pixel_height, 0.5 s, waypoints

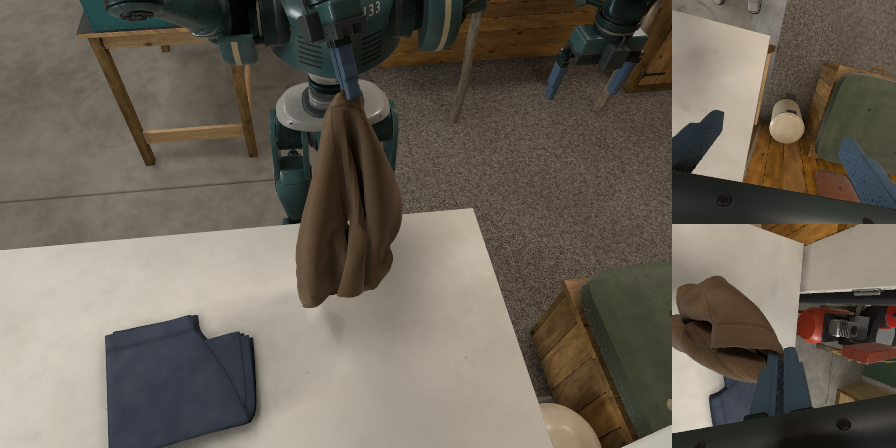R 22 478 577, 26 82 -50, 37 -57 -74, 3. L 454 607 735, 0 100 0, 99 0 12, 110. Base. Camera 1086, 0 82 58, 100 0 0

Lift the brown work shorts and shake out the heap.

R349088608500500500499 L582088478 B500500500
